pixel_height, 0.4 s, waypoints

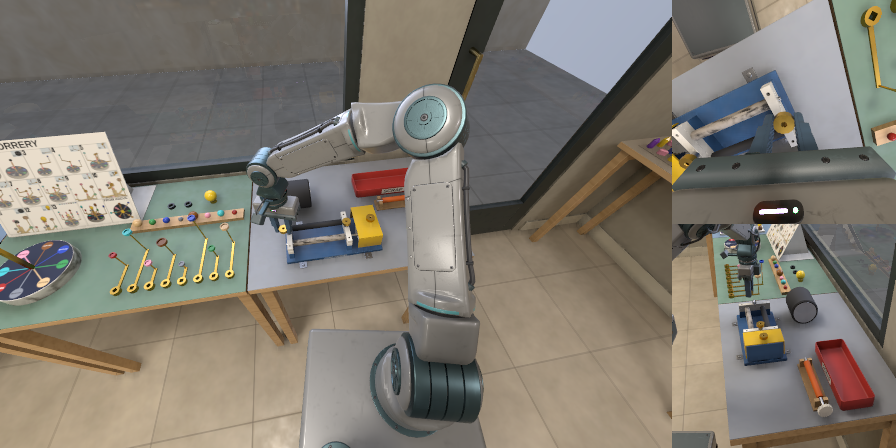R -155 584 443, 0 100 0, -99 1 17, 26. Base. Camera 696, 0 79 62, 100 0 0

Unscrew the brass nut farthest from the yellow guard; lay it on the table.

R268254072500574500474 B500500500
